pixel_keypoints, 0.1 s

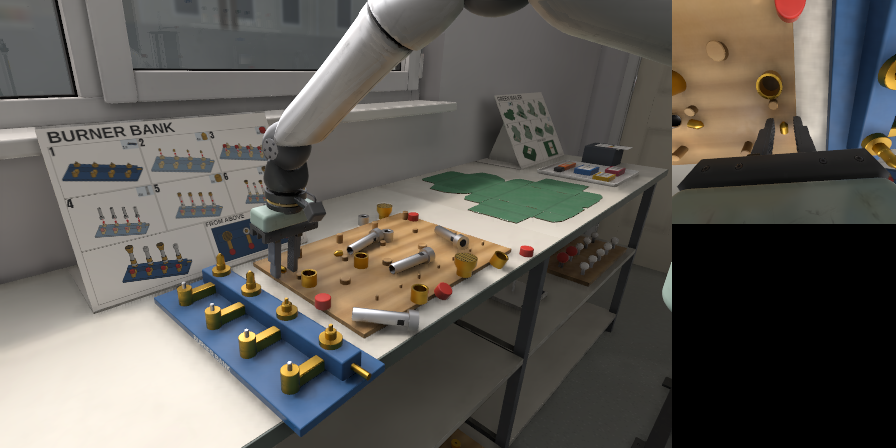R -94 78 728, -7 90 43, -74 24 -63, 26. Base. Camera 358, 1 -93 -36

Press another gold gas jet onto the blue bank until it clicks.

R449472500458557500437569500 B500500500
